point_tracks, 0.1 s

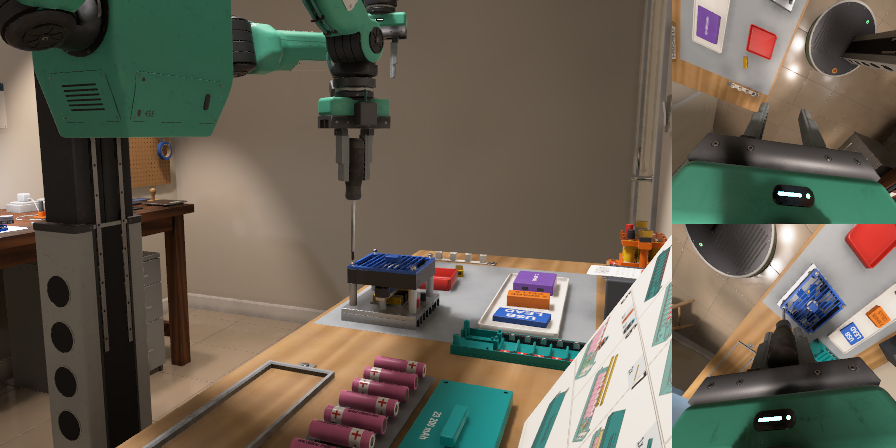R 30 -83 947, 0 99 15, 87 -7 48, 29. L 95 -325 1241, 0 99 14, -98 -2 17, 45. Base. Camera 309, -1 -99 -15
0: (353.6, 98.0, 0.928)
1: (340.2, 172.9, 0.935)
2: (365.6, 172.0, 0.958)
10: (379.5, 14.5, 1.223)
11: (364.0, 72.7, 1.246)
12: (394.2, 72.0, 1.235)
base: (0.000, 0.000, 0.000)

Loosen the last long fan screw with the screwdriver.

0: (353.3, 97.9, 0.928)
1: (346.9, 172.3, 0.945)
2: (358.6, 172.2, 0.949)
10: (379.4, 14.5, 1.223)
11: (364.0, 72.7, 1.246)
12: (394.2, 72.0, 1.235)
